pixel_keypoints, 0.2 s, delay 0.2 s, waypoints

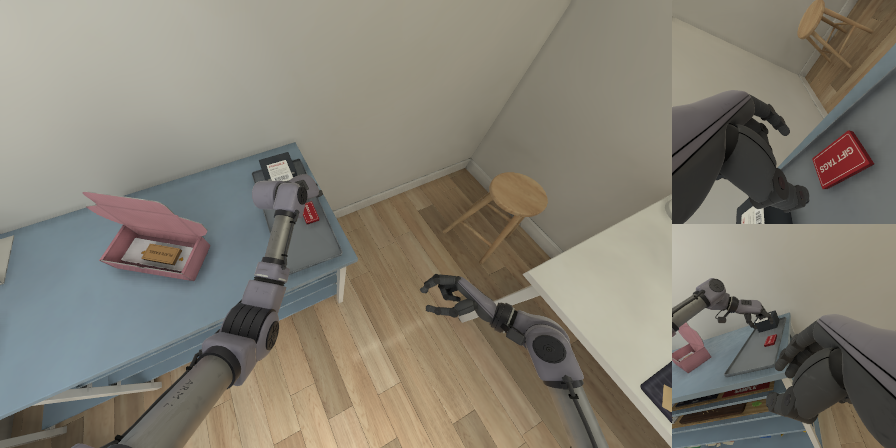R 228 183 613, -85 30 44, -13 -92 37, 28, tips 15 26 124, 22 68 125, 5 68 125, -11 40 66, -27 38 59. L -102 -88 849, -17 10 98, -87 45 -19, 44, tips 15 -7 124, 24 -86 125, 5 -44 74, -11 -40 66, -27 -38 59. Base. Camera 794, 0 -50 -87

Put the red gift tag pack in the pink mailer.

R645597501593623504589597499t500500500i500499499r500500500l500500500 L472457535463472532477462529t500497500i500504500m500500500r500500499l500500499 B500501500
